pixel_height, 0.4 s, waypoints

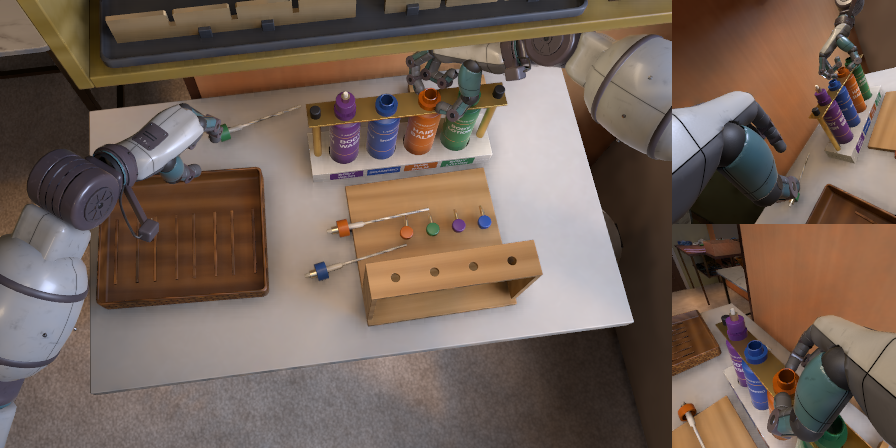R 160 1007 588, -37 87 -33, -67 -1 75, 19, tips 25 31 133, 25 85 135, 9 55 83. L -213 931 453, 19 95 25, -52 31 -79, 24, tips 22 -27 153, 22 -89 155, 9 -55 93. Base. Camera 1195, 0 94 34, 100 0 0

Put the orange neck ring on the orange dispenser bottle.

R427101188500500500504t500496500i500503500m500500500 L227180219489478486501t500500500i500500500m500500500 B500500500
